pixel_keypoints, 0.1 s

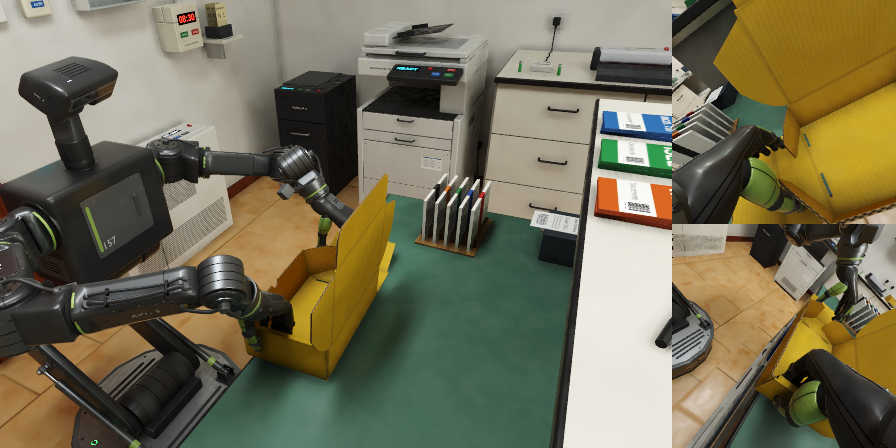R -135 214 853, 1 90 44, 39 -41 83, 4, tips 17 38 123, 20 57 125, 4 58 124, -12 57 121, -27 57 109. L 8 68 1054, 0 92 40, -95 -12 29, 77, tips 14 -6 127, 21 -95 127, 4 -100 126, -13 -97 122, -27 -95 107. Base. Camera 1460, -5 -85 -52

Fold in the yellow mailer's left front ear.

R420596504423683506428674501t503529485i499487495m500498499r500497500l500500500 L502472497480541498524551496t501500500i501500500m500500500r500500500l499498499
